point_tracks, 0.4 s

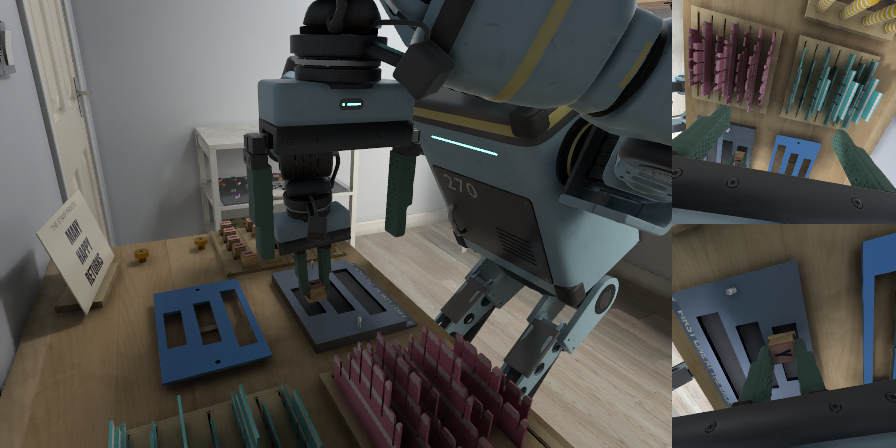R -34 93 665, 4 91 41, -91 20 -36, 23. L -1 6 361, -2 93 37, -91 14 -39, 110. Base. Camera 398, 3 -92 -38
0: (307.9, 211.5, 0.616)
1: (325.8, 278.7, 0.673)
2: (300.2, 285.7, 0.658)
10: (336.8, 80.9, 0.317)
11: (258.7, 241.4, 0.336)
12: (398.7, 219.3, 0.387)
base: (0.000, 0.000, 0.000)

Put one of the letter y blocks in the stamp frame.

0: (307.2, 225.4, 0.628)
1: (321.9, 291.6, 0.682)
2: (303.2, 296.9, 0.670)
10: (336.9, 81.0, 0.317)
11: (258.7, 241.5, 0.336)
12: (398.7, 219.4, 0.387)
